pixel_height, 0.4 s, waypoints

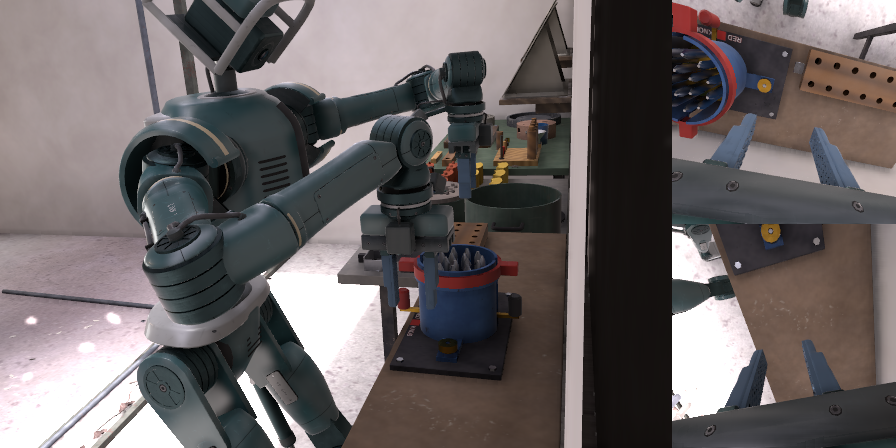R 70 366 813, 2 100 1, 94 -1 -35, 40. L 214 324 1189, 0 100 -1, 31 1 95, 60. Base. Camera 540, -3 30 95, 100 8 0

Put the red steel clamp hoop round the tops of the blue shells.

R411296174 L463183216501500500500 B500500500
